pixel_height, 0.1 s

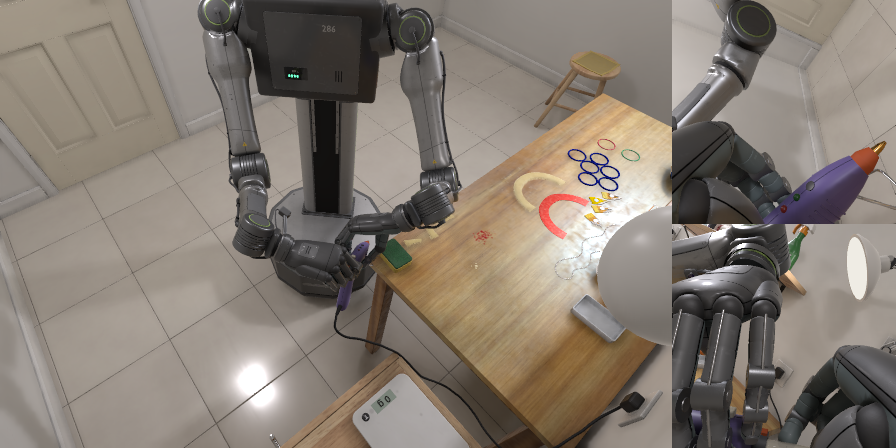R 33 826 474, 52 84 -11, 80 -53 -27, 0, tips 19 43 127, 22 64 129, 8 54 74, -12 52 67, -24 45 64. L 53 847 542, -32 85 -43, 86 6 -51, 25, tips 19 -34 147, 26 -77 149, 5 -77 149, -15 -76 145, -33 -72 130. Camera 1052, 0 79 61, 100 0 0

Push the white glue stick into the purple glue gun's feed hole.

R348277223500500500500t505521488i505480486m500499501r500500499l501500500 L355258207499500501485t498464485i498522492m501512495r501505498l500500500
